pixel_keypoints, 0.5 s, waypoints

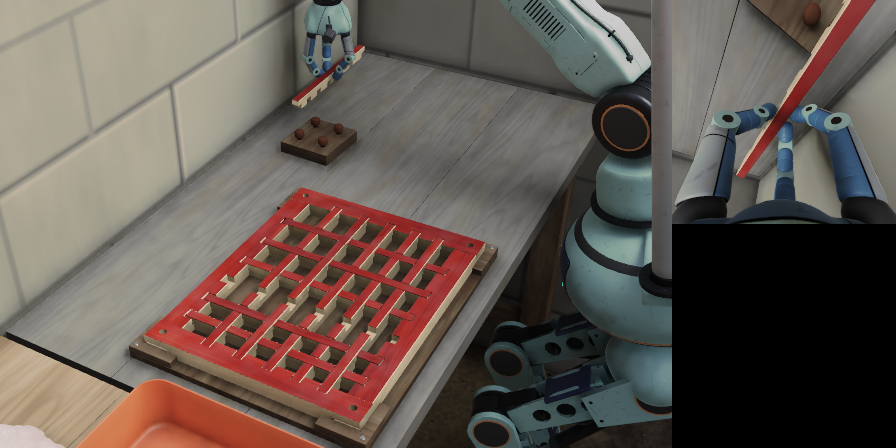R -16 -310 1817, 1 82 58, -89 -26 38, 15, tips 0 -18 147, 11 9 145, -11 9 145. Base. Camera 889, 0 -82 -58

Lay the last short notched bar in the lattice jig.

R484253402492343409481343402t500508496i495495497m505494497 B500500500
